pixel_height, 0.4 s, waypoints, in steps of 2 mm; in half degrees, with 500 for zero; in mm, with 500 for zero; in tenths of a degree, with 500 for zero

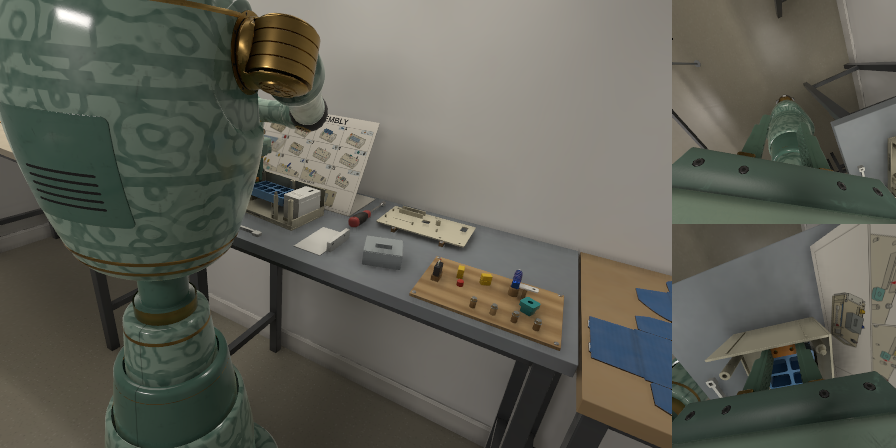R -229 397 1173, 1 100 0, 57 -1 82, 31. L -631 309 1031, 0 100 0, 93 0 38, 38. Base. Camera 1332, 3 42 91, 100 -7 0

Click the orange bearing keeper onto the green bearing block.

R253178464500500500469 L093151512 B500500500
